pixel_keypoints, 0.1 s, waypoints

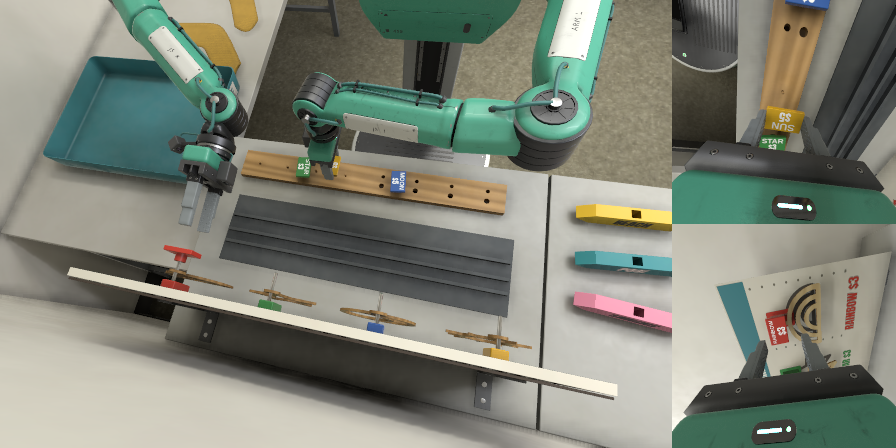R -245 -3 652, -19 97 -18, 15 21 97, 50. L -11 -138 859, 11 41 91, -20 90 -38, 51. Base. Camera 837, -14 -32 -94

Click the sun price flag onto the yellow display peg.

R390363491371463535395460556 L502351459506432444506402456 B500500500
